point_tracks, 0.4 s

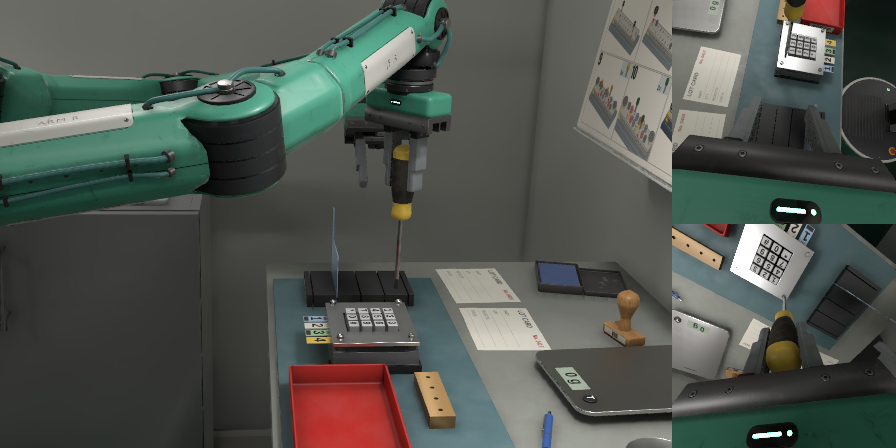R 91 -60 1235, -4 95 30, -70 -24 67, 29. L 73 -69 1389, 4 90 -44, -100 0 -8, 52. Base. Camera 559, 3 -95 -31
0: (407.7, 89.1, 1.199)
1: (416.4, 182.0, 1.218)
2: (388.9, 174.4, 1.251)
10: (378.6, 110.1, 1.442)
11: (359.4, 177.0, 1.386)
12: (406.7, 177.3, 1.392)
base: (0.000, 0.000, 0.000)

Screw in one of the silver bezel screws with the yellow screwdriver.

0: (407.5, 105.7, 1.207)
1: (413.5, 197.1, 1.229)
2: (394.1, 190.5, 1.258)
